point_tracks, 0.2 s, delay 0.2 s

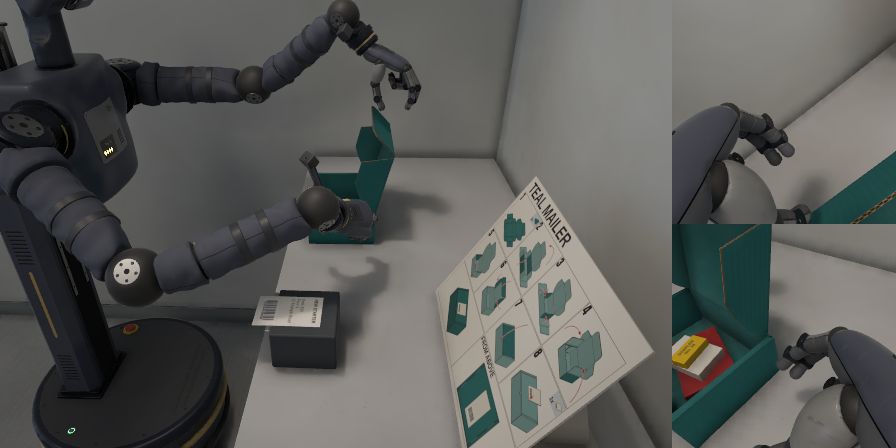R 14 4 1033, -25 33 91, 92 -20 33, 71, tips 15 4 124, 24 89 125, 7 89 125, -10 40 66, -21 39 60. L 135 -275 1116, 10 90 42, -98 1 21, 44, tips 15 -17 124, 23 -76 125, 6 -76 125, -10 -40 66, -22 -40 59. Base. Camera 1380, -1 -86 -51
0: (358.1, 203.7, 0.923)
1: (321.6, 229.1, 1.018)
2: (360.9, 220.5, 1.047)
3: (0.015, 0.004, 0.124)
4: (0.024, 0.089, 0.125)
5: (0.007, 0.089, 0.125)
6: (-0.010, 0.040, 0.066)
7: (-0.021, 0.039, 0.060)
10: (391.0, 47.9, 1.065)
11: (379.8, 103.9, 1.122)
12: (407.9, 102.2, 1.109)
13: (0.015, -0.017, 0.124)
14: (0.023, -0.076, 0.125)
15: (0.006, -0.076, 0.125)
16: (-0.010, -0.040, 0.066)
17: (-0.022, -0.040, 0.059)
base: (0.000, 0.000, 0.000)

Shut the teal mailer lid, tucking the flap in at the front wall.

0: (391.1, 215.4, 0.949)
1: (352.7, 238.8, 1.044)
2: (390.2, 230.0, 1.074)
3: (0.016, 0.003, 0.124)
10: (390.7, 47.7, 1.064)
11: (379.5, 103.7, 1.122)
12: (407.8, 101.9, 1.108)
13: (0.014, -0.017, 0.124)
14: (0.023, -0.077, 0.125)
15: (0.006, -0.077, 0.125)
16: (-0.010, -0.040, 0.067)
17: (-0.021, -0.040, 0.059)
